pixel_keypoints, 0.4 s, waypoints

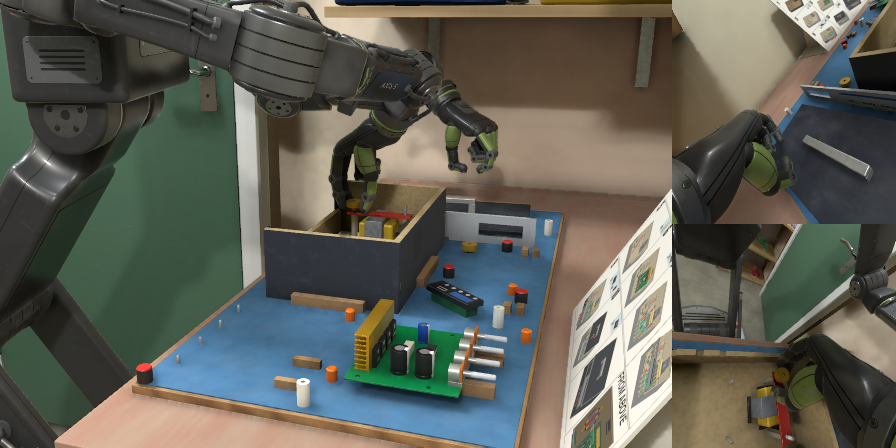R 30 -35 1153, 0 96 29, -62 -22 75, 28, tips 15 25 124, 24 68 125, 6 68 125, -10 40 66, -21 39 60. L 248 -89 1339, 12 98 16, -67 -4 74, 11, tips 18 -28 106, 18 -66 108, 6 -43 74, -10 -40 66, -22 -39 60. Base. Camera 390, -1 -96 -29

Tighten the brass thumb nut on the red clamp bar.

R519350502530467510507462493t500505500i500493500m500500500r500500500l500500500 L629326501627426502643425499t500500500i500501500m500500500r500500500l500500500 B500500500
